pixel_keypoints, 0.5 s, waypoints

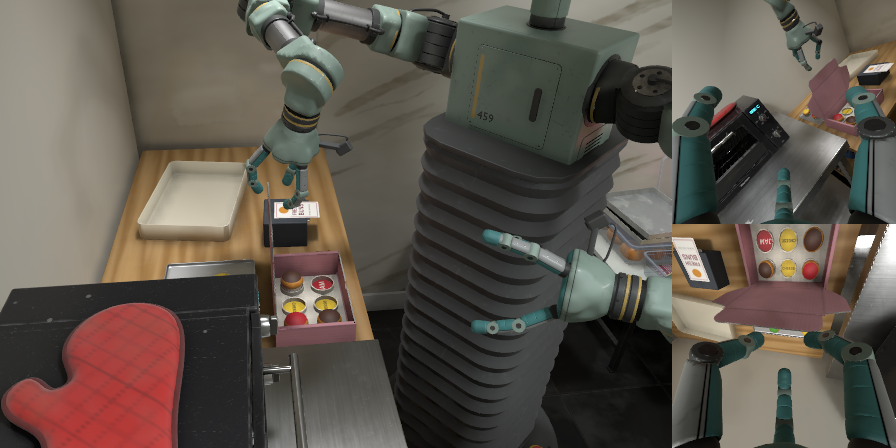R -103 -63 1046, -28 68 67, -40 56 -73, 52, tips 0 -34 146, 29 17 147, -29 18 147. L 214 61 795, -91 -19 38, 42 -45 78, 142, tips 0 82 147, 71 -41 147, -71 -41 147. Base. Camera 870, 3 -83 -55

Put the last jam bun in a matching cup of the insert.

R387427508404483510369511522i500500500m501500500 L748595500666522500641614500 B500500500
